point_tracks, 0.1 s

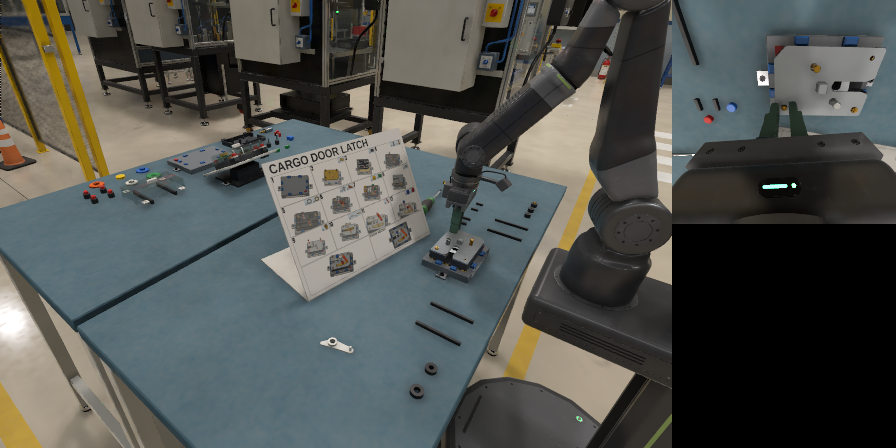R 307 6 960, -2 86 51, -52 43 -74, 14. Base. Camera 553, 2 -86 -52
0: (463.7, 182.7, 0.898)
1: (456.3, 222.5, 0.972)
2: (452.6, 228.2, 0.948)
base: (0.000, 0.000, 0.000)

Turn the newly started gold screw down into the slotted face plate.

0: (463.4, 182.8, 0.899)
1: (455.3, 223.7, 0.968)
2: (453.1, 227.1, 0.953)
